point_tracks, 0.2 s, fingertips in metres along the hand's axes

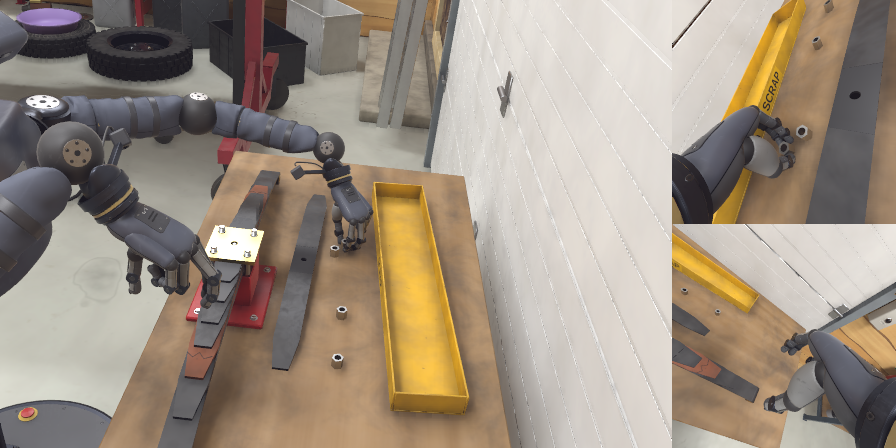R -218 87 903, -8 84 53, 99 12 -4, 80, tips 15 -2 124, 23 91 125, 6 96 125, -10 40 66, -21 39 60. L 22 44 1578, -8 84 53, -63 -46 63, 15, tips 14 -30 124, 24 -58 126, 6 -60 126, -10 -43 57, -22 -41 52. Base. Camera 892, 8 -84 -53
0: (166.0, 211.8, 0.839)
1: (133.3, 284.2, 0.905)
2: (207.6, 293.9, 0.901)
3 thumb: (0.015, -0.002, 0.124)
4 index: (0.023, 0.091, 0.125)
5 middle: (0.006, 0.096, 0.125)
6 ring: (-0.010, 0.040, 0.066)
7 little: (-0.021, 0.039, 0.060)
10: (349.5, 197.4, 1.514)
11: (339.9, 238.6, 1.589)
12: (349.5, 245.8, 1.567)
13 thumb: (0.014, -0.030, 0.124)
14 index: (0.024, -0.058, 0.126)
15 middle: (0.006, -0.060, 0.126)
16 ring: (-0.010, -0.043, 0.057)
17 little: (-0.022, -0.041, 0.052)
base: (0.000, 0.000, 0.000)

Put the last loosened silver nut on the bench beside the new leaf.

0: (171.1, 215.1, 0.861)
1: (143.8, 286.3, 0.927)
2: (206.1, 294.3, 0.924)
3 thumb: (0.015, 0.004, 0.124)
4 index: (0.023, 0.086, 0.125)
5 middle: (0.006, 0.086, 0.125)
6 ring: (-0.010, 0.040, 0.067)
10: (349.9, 193.9, 1.509)
11: (339.3, 234.8, 1.586)
12: (350.9, 243.4, 1.560)
13 thumb: (0.014, -0.026, 0.124)
14 index: (0.024, -0.063, 0.126)
15 middle: (0.006, -0.064, 0.126)
17 little: (-0.023, -0.041, 0.052)
